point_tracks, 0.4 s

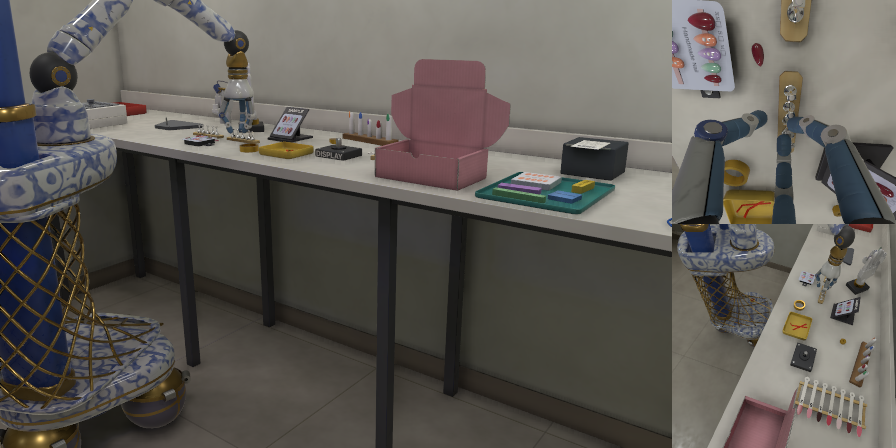R -294 -295 1967, 0 95 30, 91 -13 40, 23, tips 0 -30 147, 12 6 147, -13 8 146. Base. Camera 1153, -1 -95 -30
0: (237.5, 87.4, 1.931)
1: (232.6, 127.5, 1.958)
2: (246.2, 126.6, 1.975)
3: (0.000, -0.030, 0.147)
4: (0.012, 0.006, 0.147)
5: (-0.013, 0.008, 0.146)
base: (0.000, 0.000, 0.000)

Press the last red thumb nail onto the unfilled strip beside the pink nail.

0: (237.5, 86.5, 1.930)
1: (232.6, 126.7, 1.957)
2: (246.1, 125.8, 1.975)
3: (0.000, -0.031, 0.147)
5: (-0.013, 0.008, 0.147)
